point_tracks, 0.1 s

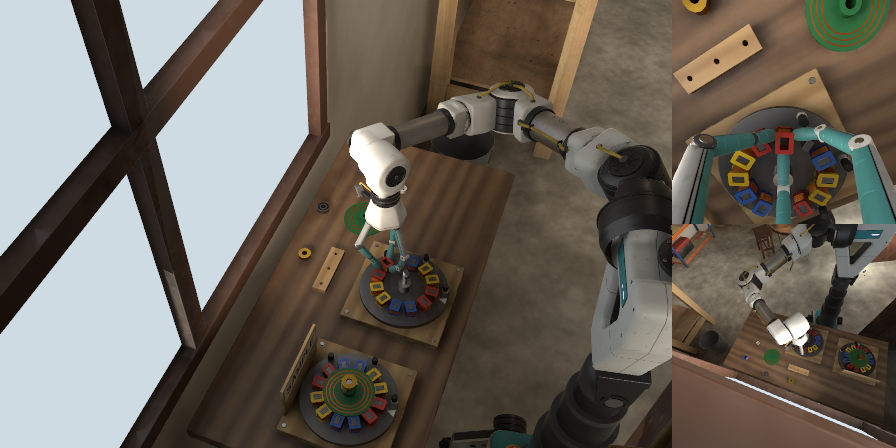R 112 87 1652, 6 68 73, 99 -16 7, 22, tips 0 -17 199, 16 9 199, -15 8 199. Base. Camera 1386, 0 -64 -77
0: (385.0, 225.2, 1.565)
1: (376.2, 263.5, 1.651)
2: (394.7, 260.4, 1.653)
3: (0.000, -0.017, 0.199)
4: (0.016, 0.009, 0.199)
5: (-0.015, 0.008, 0.199)
base: (0.000, 0.000, 0.000)

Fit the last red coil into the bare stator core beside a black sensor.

0: (385.0, 227.6, 1.571)
1: (379.4, 265.0, 1.658)
2: (391.5, 263.1, 1.660)
3: (0.000, -0.008, 0.196)
4: (0.005, 0.002, 0.195)
5: (-0.007, 0.002, 0.196)
